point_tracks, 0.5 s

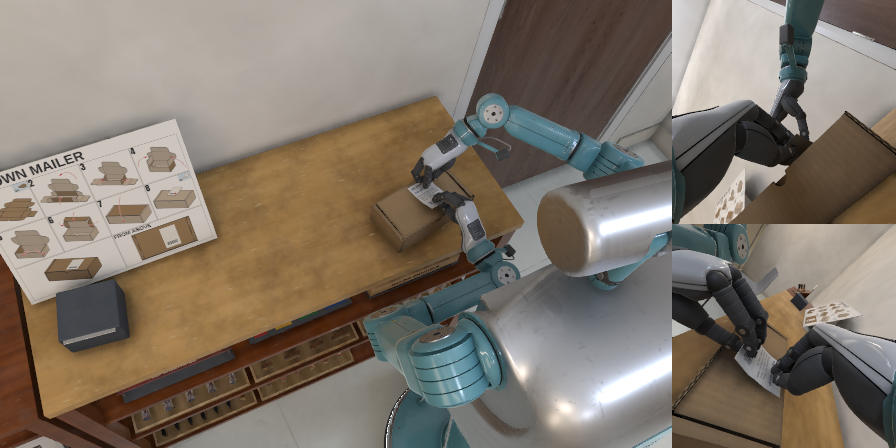R 210 -98 1314, -22 56 80, -88 24 -41, 0, tips 13 39 123, 22 48 125, 4 49 125. L 242 -53 1287, -56 -43 71, 15 79 60, 0, tips 15 -42 124, 21 -53 125, 5 -52 126. Base. Camera 1964, 3 -50 -87
0: (443.4, 147.0, 1.218)
1: (427.8, 180.3, 1.318)
2: (420.9, 182.1, 1.310)
3: (0.013, 0.039, 0.123)
4: (0.022, 0.048, 0.125)
5: (0.004, 0.049, 0.125)
10: (478.6, 222.3, 1.202)
11: (440.1, 203.5, 1.293)
12: (439.7, 196.5, 1.281)
13: (0.015, -0.042, 0.124)
14: (0.021, -0.053, 0.125)
15: (0.005, -0.052, 0.126)
base: (0.000, 0.000, 0.000)

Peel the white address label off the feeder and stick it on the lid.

0: (445.7, 150.8, 1.219)
1: (429.8, 183.7, 1.319)
2: (422.9, 185.5, 1.310)
3: (0.019, 0.075, 0.102)
4: (0.020, 0.028, 0.112)
5: (0.005, 0.037, 0.118)
10: (478.6, 222.2, 1.202)
11: (440.1, 203.5, 1.293)
12: (439.7, 196.5, 1.281)
13: (0.016, -0.053, 0.119)
14: (0.020, -0.046, 0.122)
15: (0.005, -0.047, 0.123)
